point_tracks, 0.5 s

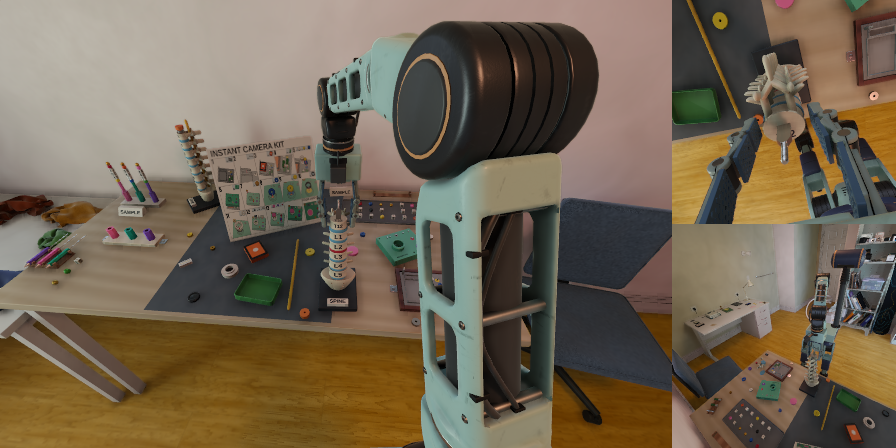R 6 -15 657, 1 78 63, 100 1 -2, 57. Base. Camera 703, 0 -77 -63
0: (337.3, 174.3, 0.582)
1: (322.1, 217.1, 0.658)
2: (352.7, 217.2, 0.656)
base: (0.000, 0.000, 0.000)

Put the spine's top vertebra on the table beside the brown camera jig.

0: (337.1, 174.4, 0.581)
1: (325.9, 217.2, 0.658)
2: (348.5, 217.3, 0.657)
